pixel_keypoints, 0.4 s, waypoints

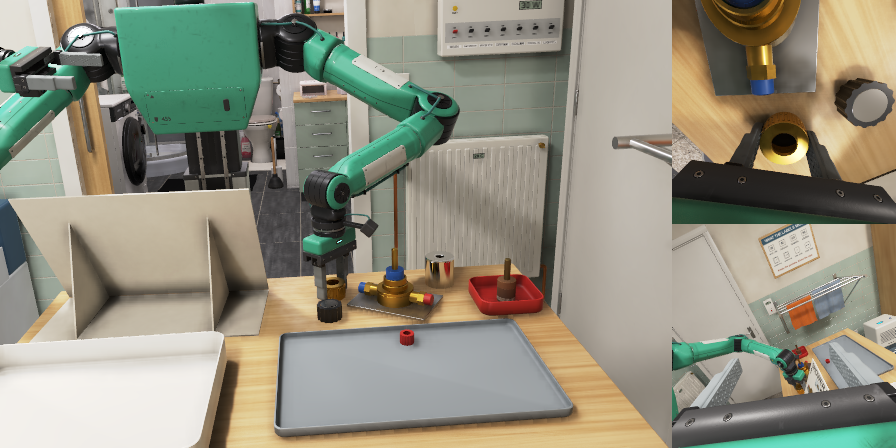R -433 -261 1057, 100 4 -3, -5 53 -85, 110. L -8 131 1263, 4 95 32, -65 27 -71, 52. Base. Camera 551, -4 -94 -32

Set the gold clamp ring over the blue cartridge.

R179267500261253500231290500 L493499495487590497505574493 B500500500
